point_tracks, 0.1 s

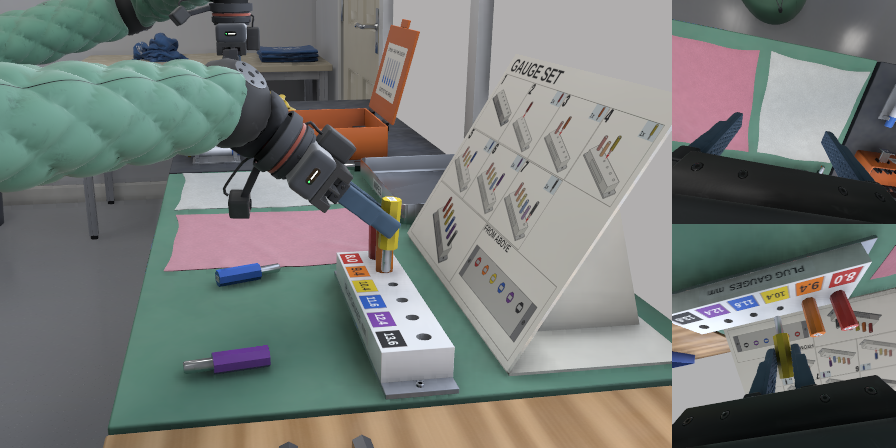R 52 -4 806, 77 56 30, -15 -31 94, 20. L -170 -213 1248, 0 95 31, -10 -31 95, 110. Base. Camera 362, 0 -95 -31
0: (295.7, 154.6, 0.770)
1: (386.6, 225.4, 0.787)
2: (378.9, 214.2, 0.825)
10: (230.6, 21.9, 1.210)
11: (234.9, 90.5, 1.309)
12: (232.4, 101.8, 1.186)
base: (0.000, 0.000, 0.000)

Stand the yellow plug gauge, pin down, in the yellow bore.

0: (296.5, 165.7, 0.779)
1: (388.3, 227.2, 0.805)
2: (384.5, 221.5, 0.824)
10: (230.5, 22.0, 1.210)
11: (234.9, 90.6, 1.309)
12: (232.4, 101.9, 1.186)
